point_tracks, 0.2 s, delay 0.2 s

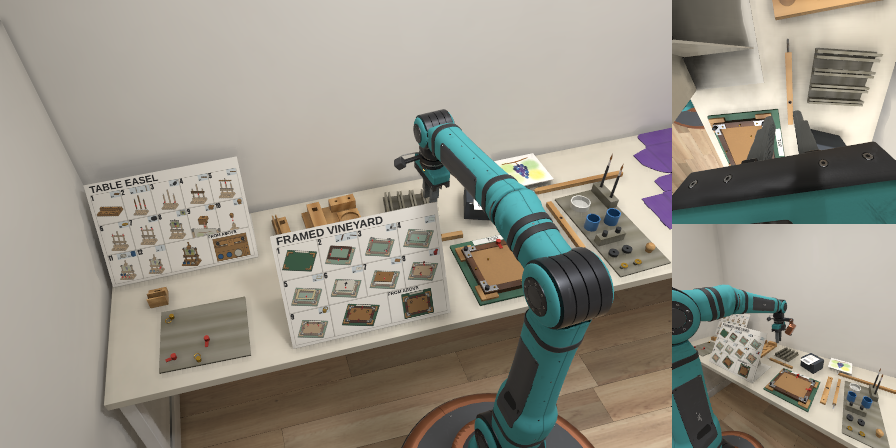R 253 -71 1520, 7 70 71, -34 -65 68, 26. Base. Camera 2008, -6 -71 -70
0: (431.3, 161.7, 1.436)
1: (433.1, 201.9, 1.505)
2: (425.3, 191.3, 1.536)
base: (0.000, 0.000, 0.000)

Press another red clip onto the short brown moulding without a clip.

0: (374.0, 161.1, 1.426)
1: (378.3, 201.6, 1.494)
2: (371.2, 191.1, 1.526)
